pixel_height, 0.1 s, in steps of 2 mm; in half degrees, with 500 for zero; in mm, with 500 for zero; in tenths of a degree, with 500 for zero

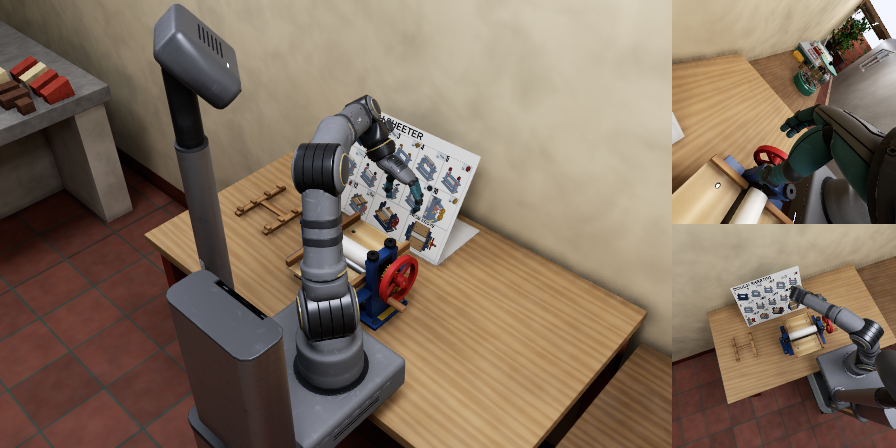R 118 930 1203, -1 100 1, 74 1 -67, 61, tips 13 2 104, 18 75 105, 4 75 105. Base. Camera 2015, -2 64 77, 100 3 0

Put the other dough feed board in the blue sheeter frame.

R402197547499500499499t500501500i500501500m500501500 B500500500
